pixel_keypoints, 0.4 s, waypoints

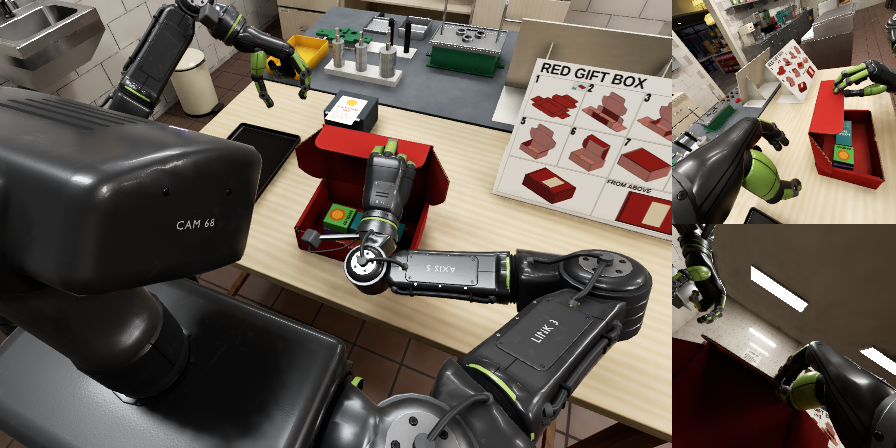R 91 -118 705, 26 -49 83, 4 -85 -52, 0, tips 15 41 124, 22 54 125, 5 55 125, -10 43 56, -22 42 51. L -99 -253 777, 20 81 55, -95 29 -7, 51, tips 15 -13 124, 23 -80 125, 6 -80 125, -10 -40 66, -22 -39 59. Base. Camera 1549, -5 -63 -77

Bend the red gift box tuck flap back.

R538452537549422534550403531t500497500i500503501m500502500r500500500l500500500 L431211501434316501465302500t500499500i500500500m500500500r500500499l500500500 B500500500
